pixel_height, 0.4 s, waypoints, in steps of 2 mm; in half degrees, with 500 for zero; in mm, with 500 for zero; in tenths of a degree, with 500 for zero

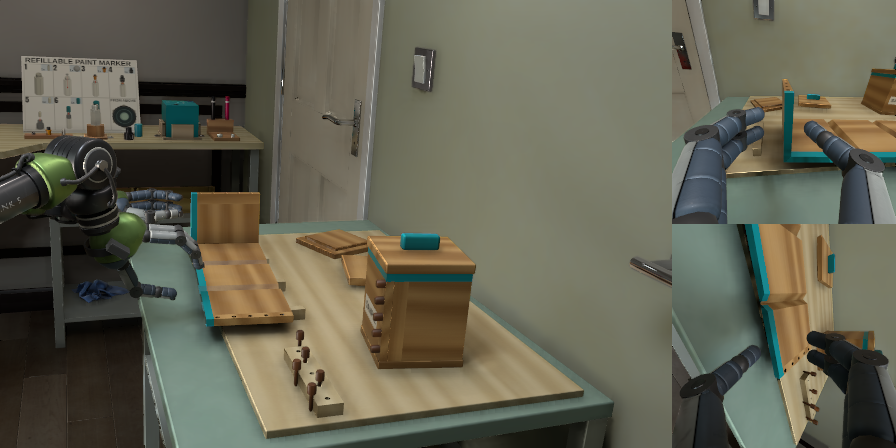R -216 408 1056, 75 57 33, 58 -81 9, 50, tips 0 -35 145, 12 33 146, -12 33 146. L -292 384 1354, 98 0 22, 22 5 -98, 44, tips 0 31 145, 12 -30 146, -12 -30 146. Base. Camera 1296, 2 28 96, 100 -6 0

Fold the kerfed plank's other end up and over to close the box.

R168290442488496491501t500500500i500500500m500500500 L172208455495497498500t500500500i500500500m500500500 B500500500
